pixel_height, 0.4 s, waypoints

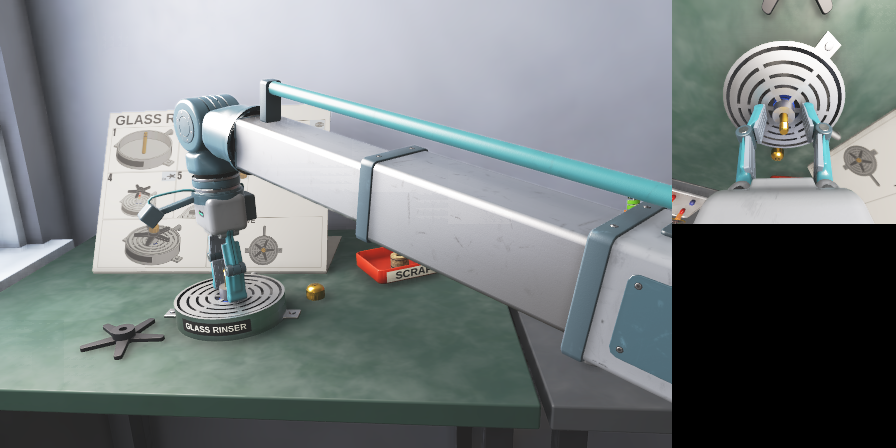R -170 314 764, 0 100 0, -51 0 86, 46. Base. Camera 362, -2 29 96, 100 6 0

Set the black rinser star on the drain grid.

R223254092500500500500
